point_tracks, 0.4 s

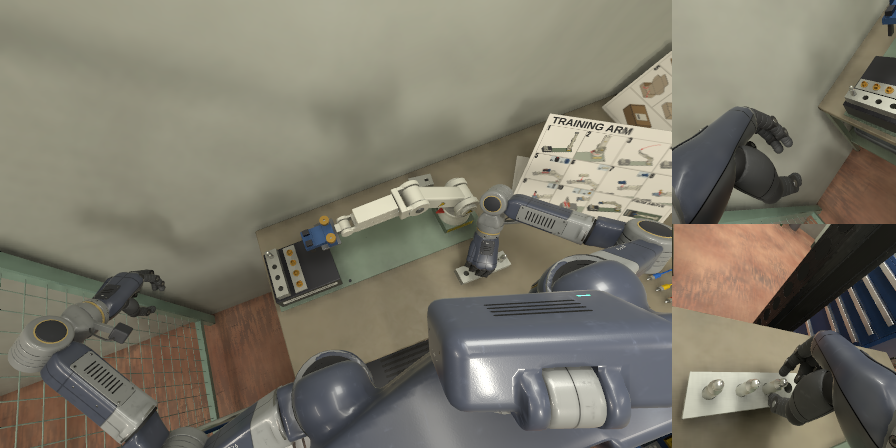R 431 125 983, 13 40 91, -18 91 -37, 14, tips 15 27 124, 15 67 126, 6 44 74, -10 40 66, -21 39 60. L -419 169 756, 12 39 91, -9 92 -39, 34, tips 15 -22 124, 24 -71 125, 6 -71 125, -10 -40 66, -21 -39 60. Base. Camera 1065, -13 -39 -91
0: (491.5, 252.1, 0.874)
1: (479.3, 259.4, 0.989)
2: (479.2, 270.2, 0.977)
3: (0.015, 0.027, 0.124)
4: (0.015, 0.067, 0.126)
5: (0.006, 0.044, 0.074)
6: (-0.010, 0.040, 0.066)
7: (-0.021, 0.039, 0.060)
10: (114.4, 285.1, 0.646)
11: (149.2, 308.6, 0.745)
12: (156.3, 285.1, 0.766)
13: (0.015, -0.022, 0.124)
14: (0.024, -0.071, 0.125)
15: (0.006, -0.071, 0.125)
16: (-0.010, -0.040, 0.066)
17: (-0.021, -0.039, 0.060)
base: (0.000, 0.000, 0.000)

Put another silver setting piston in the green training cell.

0: (490.9, 252.8, 0.878)
1: (478.8, 260.7, 0.993)
2: (478.7, 270.0, 0.982)
3: (0.015, 0.031, 0.124)
4: (0.015, 0.062, 0.126)
6: (-0.010, 0.041, 0.066)
7: (-0.021, 0.039, 0.059)
10: (114.4, 285.1, 0.646)
11: (149.2, 308.7, 0.745)
12: (156.4, 285.1, 0.766)
